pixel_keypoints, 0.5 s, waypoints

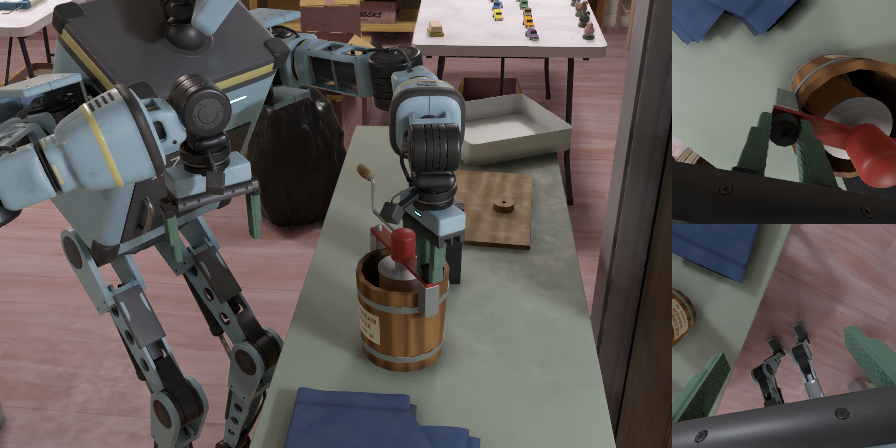R -174 24 1186, 3 87 49, -87 27 -41, 110. L 146 71 1277, 3 87 49, -46 -42 78, 24. Base. Camera 902, -3 -87 -49

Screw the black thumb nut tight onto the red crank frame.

R371410500 L593464501594562492588571508 B500500500
